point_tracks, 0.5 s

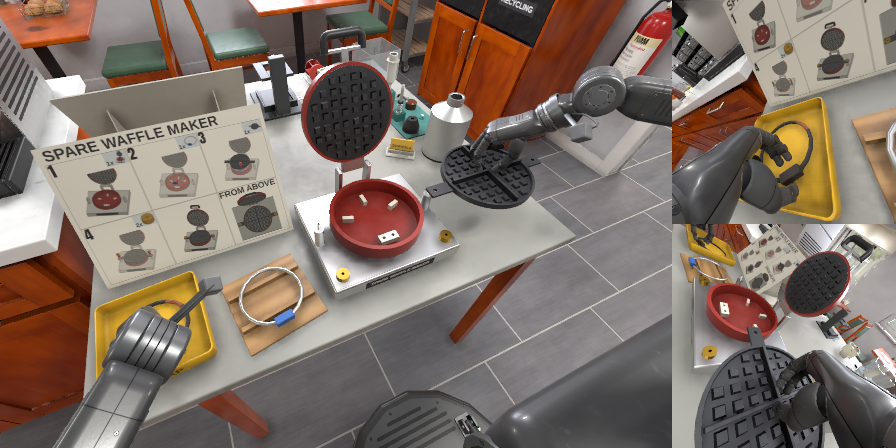R 343 -128 702, -3 63 78, -93 -31 21, 15, tips 14 33 124, 23 64 125, 6 62 125, -10 43 56, -22 42 51. L -298 213 563, 0 63 77, 83 43 -35, 32, tips 15 -23 125, 24 -70 126, 6 -70 126, -10 -40 66, -22 -39 59. Base. Camera 1394, 0 -64 -77
0: (512.6, 118.9, 0.609)
1: (495.5, 168.4, 0.698)
2: (479.2, 164.1, 0.706)
3: (0.014, 0.033, 0.124)
4: (0.023, 0.064, 0.125)
5: (0.006, 0.062, 0.125)
6: (-0.010, 0.043, 0.056)
7: (-0.022, 0.042, 0.051)
10: (137.2, 314.1, 0.470)
11: (179.1, 349.4, 0.554)
12: (160.6, 333.2, 0.572)
13: (0.015, -0.023, 0.125)
14: (0.024, -0.070, 0.126)
15: (0.006, -0.070, 0.126)
16: (-0.010, -0.040, 0.066)
17: (-0.022, -0.039, 0.059)
base: (0.000, 0.000, 0.000)

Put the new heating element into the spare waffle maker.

0: (513.4, 117.8, 0.607)
1: (492.7, 166.8, 0.698)
2: (483.2, 164.3, 0.702)
3: (0.017, 0.061, 0.112)
4: (0.023, 0.052, 0.122)
5: (0.005, 0.047, 0.117)
7: (-0.021, 0.041, 0.052)
10: (183.2, 290.3, 0.455)
11: (217.4, 332.5, 0.537)
12: (200.6, 313.1, 0.559)
15: (0.006, -0.071, 0.125)
17: (-0.021, -0.039, 0.060)
